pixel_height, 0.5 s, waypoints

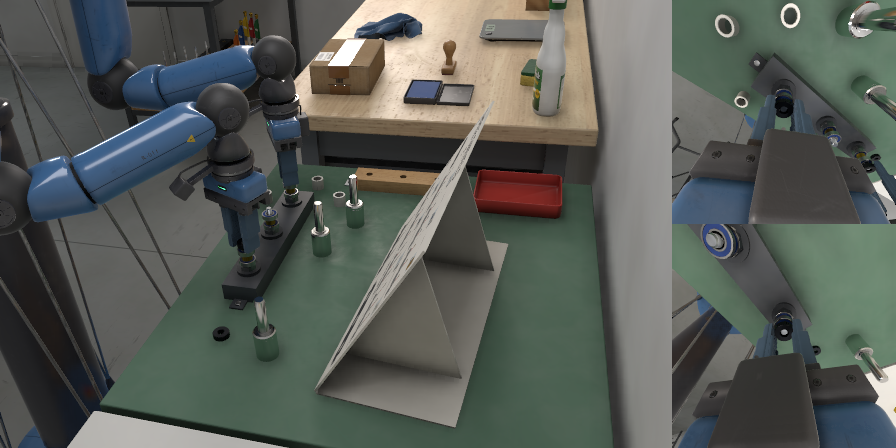R -187 579 873, -1 100 0, 78 0 -62, 23. L -127 580 1085, 1 100 -1, 25 -1 -97, 24. Base. Camera 669, -4 54 84, 100 7 0

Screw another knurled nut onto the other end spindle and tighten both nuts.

R244240089500626499477 L288174090501626500477 B500500500
